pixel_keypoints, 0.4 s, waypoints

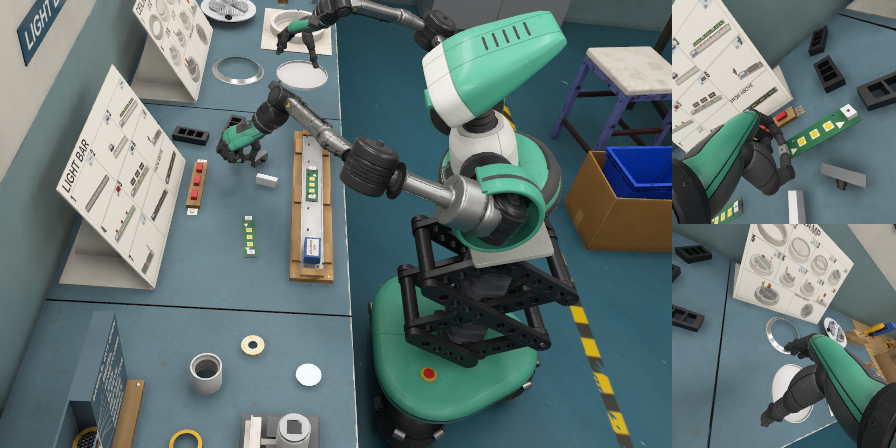R -107 -464 1794, -11 71 69, -87 -41 28, 96, tips 15 -12 123, 21 106 124, 4 106 125, -13 107 122, -28 104 102. L -243 -153 1594, -12 71 69, 99 1 16, 4, tips 18 -33 106, 19 -59 108, 6 -45 63, -10 -42 56, -22 -41 51. Base. Camera 1852, 12 -71 -69

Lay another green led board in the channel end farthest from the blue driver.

R464190500 L450336512449397509443396510t502486492i502515491m500500500r499499499l501501500 B500500500
